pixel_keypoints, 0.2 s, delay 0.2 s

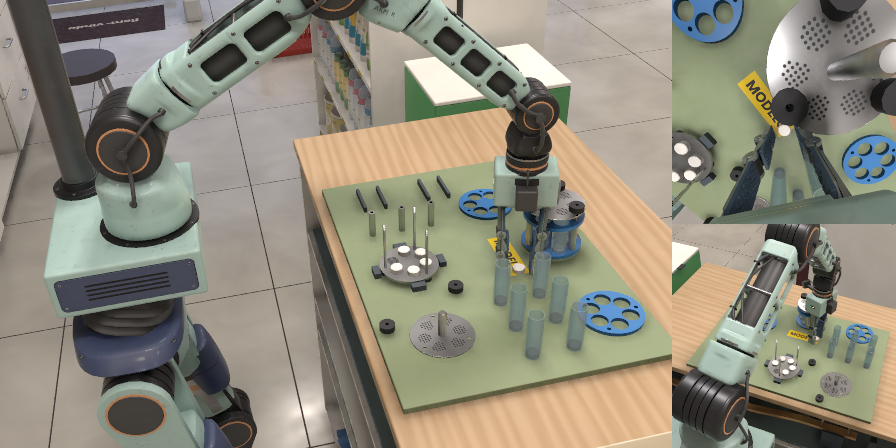R 303 59 1292, 7 83 56, 99 3 -16, 34. Base. Camera 832, -7 -82 -56

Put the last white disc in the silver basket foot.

R685461500671551499690553501 B500500500
